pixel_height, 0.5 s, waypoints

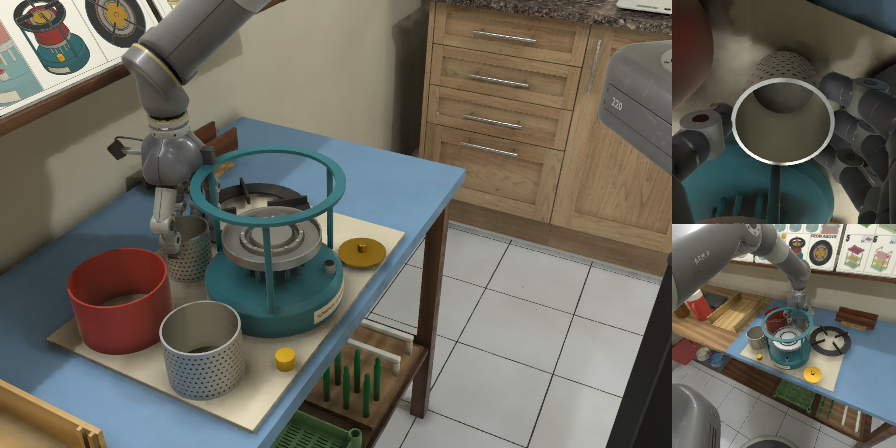R -249 622 920, 0 100 0, 19 0 98, 73, tips 0 -50 176, 30 35 178, 0 47 178, -30 35 178. Base. Camera 716, 0 56 83, 100 0 0

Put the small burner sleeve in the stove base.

R177208134504498506485t500513499i500493499m500494500r500493499 B500500500
